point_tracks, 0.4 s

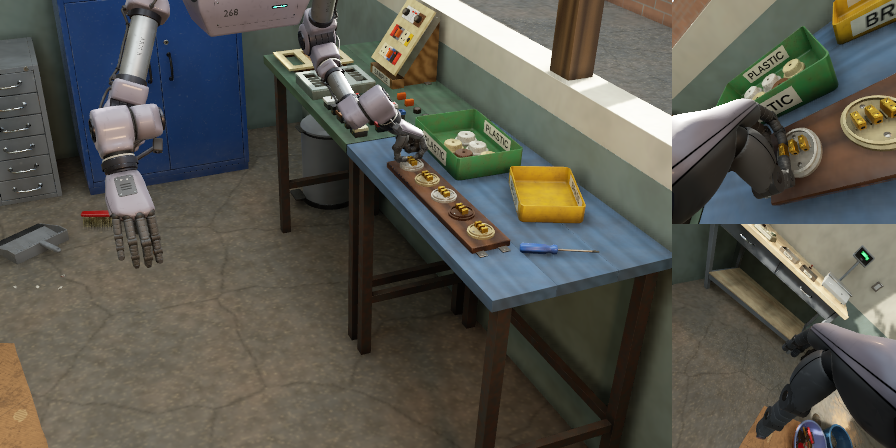R -354 36 1571, 0 86 50, 42 46 -78, 96, tips 15 -12 123, 26 105 124, 5 106 125, -16 106 122, -40 102 103. L 203 -173 2348, 1 86 50, -84 28 -47, 4, tips 15 -32 107, 22 -59 108, 5 -44 73, -11 -40 65, -27 -38 58. Base. Camera 1820, 0 -86 -50
0: (136.5, 185.0, 1.510)
1: (136.7, 227.9, 1.616)
2: (152.2, 257.5, 1.525)
3: (0.015, -0.012, 0.123)
4: (0.026, 0.105, 0.124)
5: (0.005, 0.106, 0.125)
6: (-0.016, 0.106, 0.122)
7: (-0.040, 0.102, 0.103)
10: (409.7, 120.6, 2.288)
11: (404.6, 161.6, 2.343)
12: (411.6, 159.5, 2.354)
13: (0.015, -0.032, 0.107)
14: (0.022, -0.059, 0.108)
15: (0.005, -0.044, 0.073)
16: (-0.011, -0.040, 0.065)
17: (-0.027, -0.038, 0.058)
base: (0.000, 0.000, 0.000)

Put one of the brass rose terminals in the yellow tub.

0: (136.3, 184.9, 1.510)
1: (136.6, 227.8, 1.616)
2: (152.0, 257.4, 1.525)
10: (409.4, 119.6, 2.285)
11: (404.9, 160.4, 2.341)
12: (410.6, 158.7, 2.351)
13: (0.019, -0.053, 0.097)
14: (0.020, -0.039, 0.096)
15: (0.005, -0.044, 0.069)
16: (-0.011, -0.040, 0.060)
17: (-0.027, -0.038, 0.055)
